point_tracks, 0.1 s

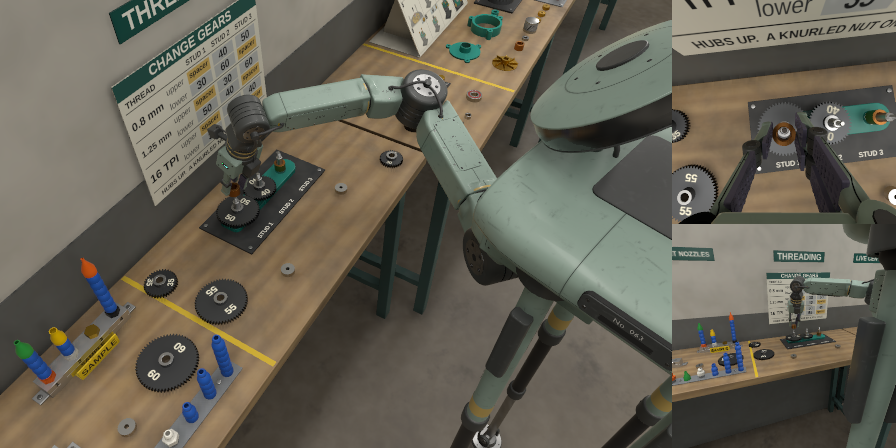R -237 -92 1257, -28 44 85, 61 -60 52, 28. Base. Camera 1015, 0 -65 -76
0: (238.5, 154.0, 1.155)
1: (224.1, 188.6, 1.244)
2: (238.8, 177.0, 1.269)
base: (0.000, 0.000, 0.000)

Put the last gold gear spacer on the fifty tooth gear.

0: (239.2, 156.9, 1.162)
1: (226.3, 189.8, 1.254)
2: (237.8, 180.7, 1.274)
